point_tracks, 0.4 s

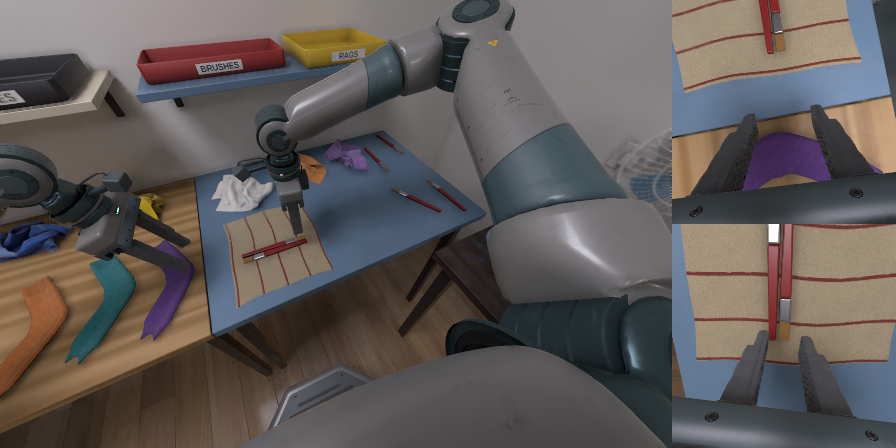R -106 -1 602, 0 65 76, -28 -73 62, 33. L -348 67 507, 32 51 80, 38 70 -60, 59. Base. Head -23 49. Camera 529, 0 -65 -76
0: (287.9, 188.5, 0.510)
1: (297.0, 230.2, 0.585)
2: (293.6, 215.6, 0.618)
10: (124.2, 225.9, 0.411)
11: (180.4, 266.8, 0.484)
12: (181.3, 239.4, 0.531)
base: (0.000, 0.000, 0.000)
head: (-0.395, 0.858)

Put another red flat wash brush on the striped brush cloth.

0: (326.8, 176.2, 0.528)
1: (328.7, 218.9, 0.601)
2: (327.6, 204.1, 0.638)
10: (124.4, 225.9, 0.411)
11: (180.4, 266.8, 0.484)
12: (181.3, 239.4, 0.531)
